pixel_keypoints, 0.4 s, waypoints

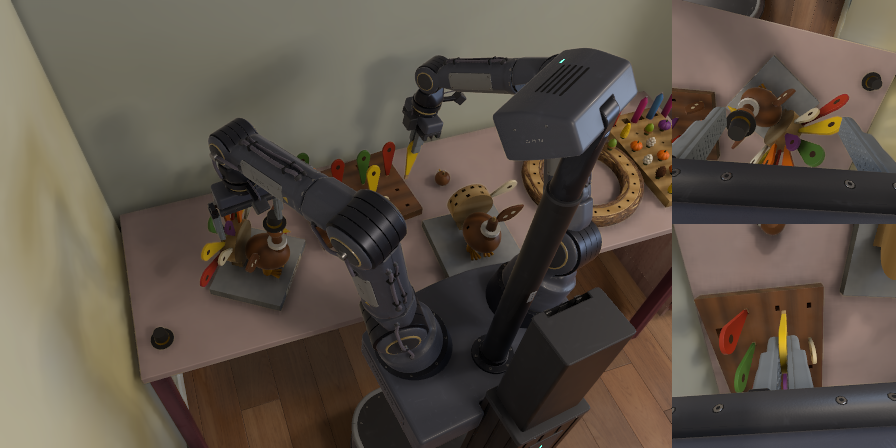R 198 -196 1558, -10 63 77, 40 74 -54, 6. L -172 -3 1235, 1 61 79, -91 34 -25, 110. Base. Camera 1318, 0 -61 -79

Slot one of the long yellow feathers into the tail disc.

R665317483632368468635375470 L407437500383513500445480500 B500500500
